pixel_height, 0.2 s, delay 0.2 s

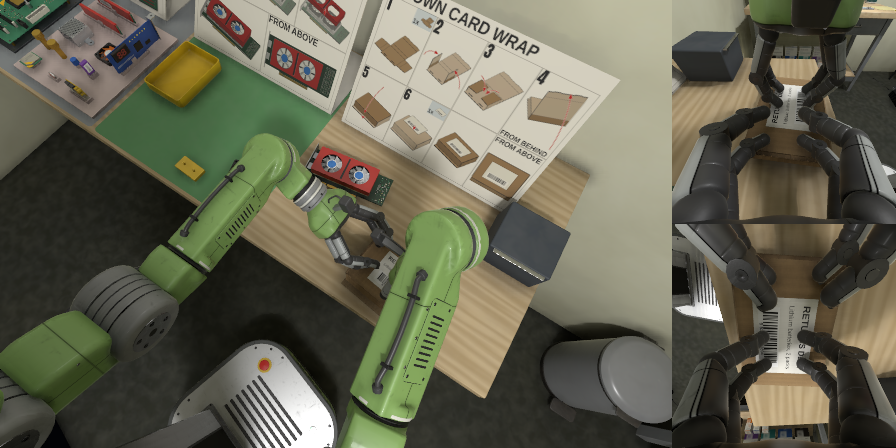R 140 666 134, 0 100 0, 59 -1 81, 30, tips 19 -23 147, 18 23 147, -18 23 147, -18 -23 147. L 86 654 188, 73 47 -50, -56 0 -83, 30, tips 18 23 147, 18 -23 147, -18 -24 146, -18 24 147. Base. Camera 717, 2 94 35, 100 -2 0

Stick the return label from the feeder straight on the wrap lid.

R408280066503500498503t500497500i500503500m500503500r500498500 L374249067500500502499t500500500i500500499m500499500r500496499 B500500500
